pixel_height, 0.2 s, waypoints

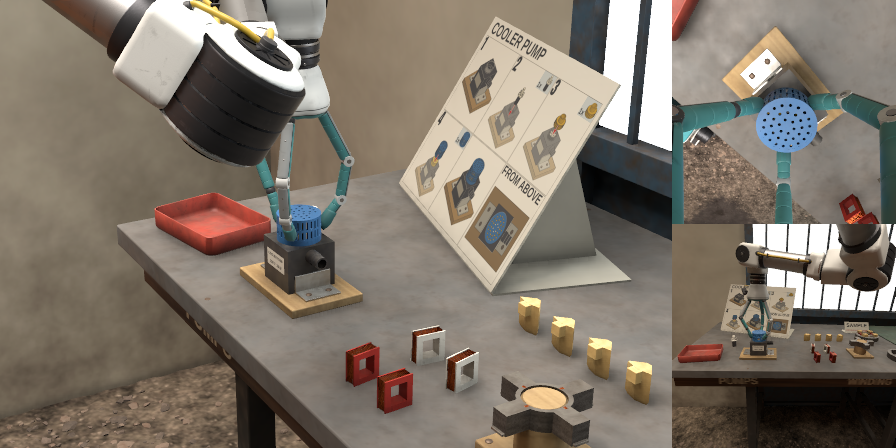R -50 519 1303, 0 100 0, 74 0 -67, 48, tips 0 -28 198, 28 16 199, -27 15 199. Camera 609, 0 37 93, 100 0 0

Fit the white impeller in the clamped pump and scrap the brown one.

R304199120500500500486t500541484i445468471m554469471
